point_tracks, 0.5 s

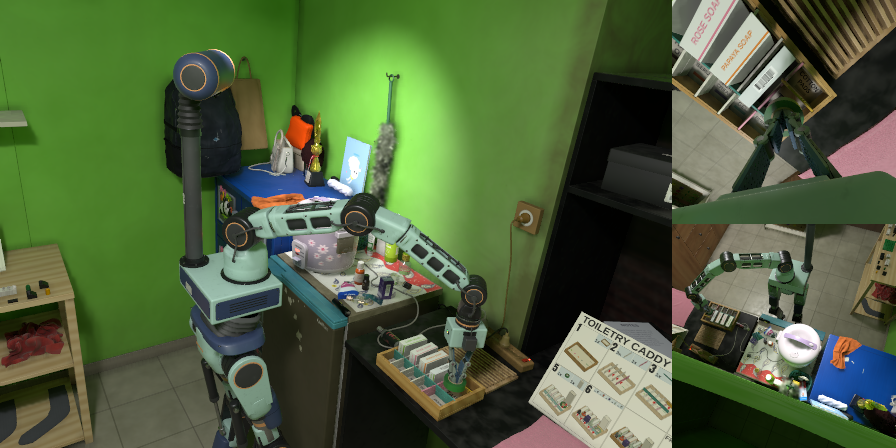R 334 431 1401, -8 93 37, 99 5 9, 10. Base. Camera 920, 8 -92 -38
0: (462.1, 341.4, 1.357)
1: (449.4, 377.3, 1.400)
2: (459.9, 377.5, 1.403)
base: (0.000, 0.000, 0.000)

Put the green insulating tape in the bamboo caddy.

0: (462.0, 343.4, 1.361)
1: (449.2, 379.0, 1.404)
2: (459.8, 379.3, 1.407)
